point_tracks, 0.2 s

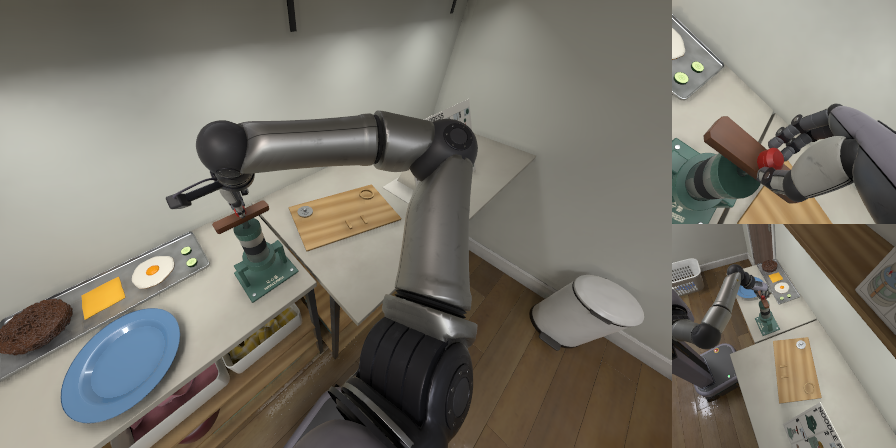R -204 -32 474, 0 68 73, -53 -62 58, 18, tips 13 24 104, 21 55 105, 4 55 105, -8 36 47. Base. Head -49 47. Camera 585, 0 -68 -73
0: (216.4, 156.7, 0.386)
1: (241.0, 213.0, 0.463)
2: (236.0, 202.7, 0.485)
3: (0.013, 0.024, 0.104)
4: (0.021, 0.055, 0.105)
5: (0.004, 0.055, 0.105)
6: (-0.008, 0.036, 0.047)
base: (0.000, 0.000, 0.000)
head: (-0.851, 0.821)

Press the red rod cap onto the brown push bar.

0: (213.8, 141.7, 0.359)
1: (241.1, 205.5, 0.433)
2: (234.5, 192.4, 0.460)
3: (0.013, 0.017, 0.104)
4: (0.021, 0.063, 0.105)
5: (0.004, 0.063, 0.105)
6: (-0.008, 0.036, 0.049)
